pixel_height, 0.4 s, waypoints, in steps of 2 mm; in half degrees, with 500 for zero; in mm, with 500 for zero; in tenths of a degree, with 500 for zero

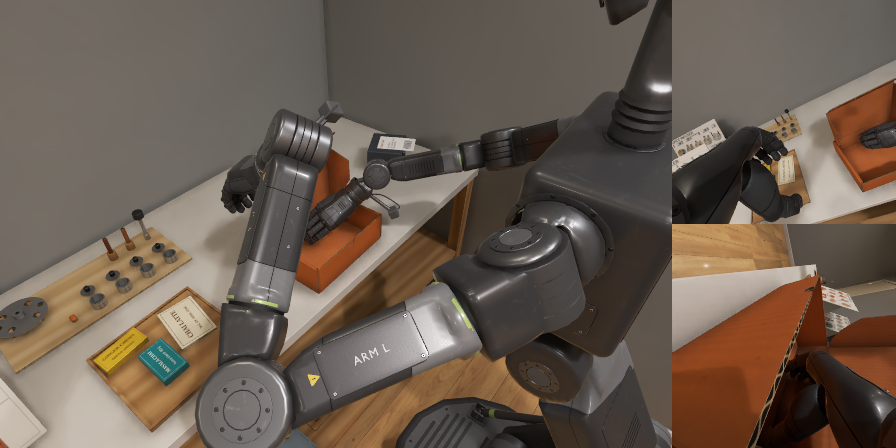R -74 801 928, -48 80 37, -62 -1 -79, 89, tips 15 -5 125, 20 99 125, 4 98 125, -12 99 122, -27 98 106. L -136 460 600, 2 98 20, 83 10 -55, 57, tips 15 -11 124, 21 -83 125, 4 -83 125, -12 -84 122, -28 -84 109. Base. Camera 1639, -3 64 76, 100 5 0

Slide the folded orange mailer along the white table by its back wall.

R319226422498500496499t500501500i501499500m500500500r500500500l499502499 L246259553493497493510t500505500i500495500m500495500r500496500l501496500 B500500500
